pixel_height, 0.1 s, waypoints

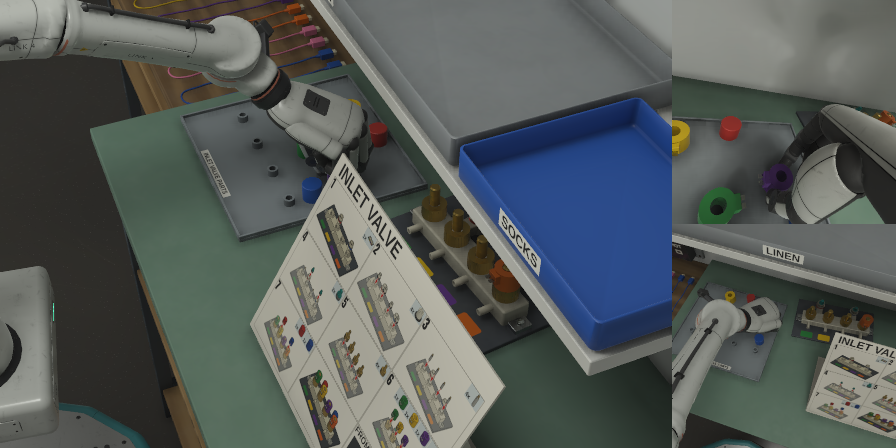R -26 1098 1333, 7 99 16, 97 -3 -22, 15, tips 21 40 176, 22 91 178, 9 62 102, -14 57 91, -30 56 81. Base. Camera 1130, -2 68 74, 100 3 0

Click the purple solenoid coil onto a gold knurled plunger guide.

R338165035500500500485t503529491i505472490m500500495r500500496l501501497 B500500500
